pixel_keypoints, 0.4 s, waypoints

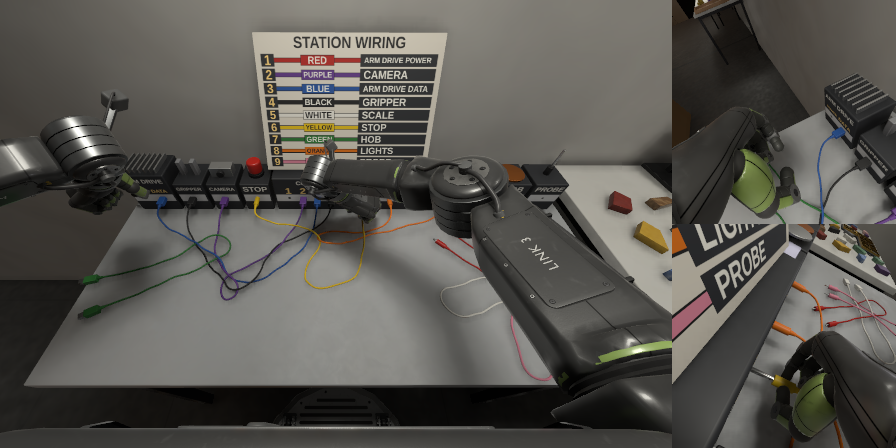R 71 -32 733, 1 42 91, 100 3 -2, 0, tips 18 35 106, 19 56 108, 7 45 63, -10 43 56, -22 42 51. L -412 -55 535, 4 31 95, 100 5 -6, 11, tips 17 -29 106, 17 -66 108, 7 -44 74, -10 -40 66, -21 -39 60. Base. Head 0 51. Camera 1411, 0 -62 -78

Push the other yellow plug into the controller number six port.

R529445504523479504527479504t502515492i503485491m500500500r500499500l501500500 L239412502305458501287457502t500500500i500499500m500500500r500499500l500500500 B500500500 E501500
